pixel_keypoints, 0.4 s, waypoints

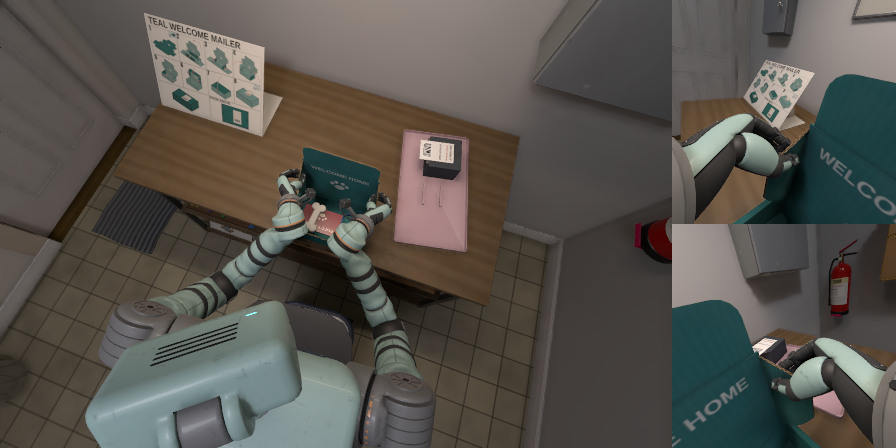R 113 -77 878, -5 -59 80, 100 -5 2, 0, tips 13 37 103, 19 47 106, 3 46 105. L -101 -140 897, 47 -44 76, 80 57 -17, 0, tips 16 -35 103, 19 -47 106, 3 -45 104. Base. Camera 1797, 1 -32 -95

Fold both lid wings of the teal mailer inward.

R544494505533457505540457505t500516492i498486494m500496498 L440449503469430503464425503t498486494i498515493m500503499 B500500500
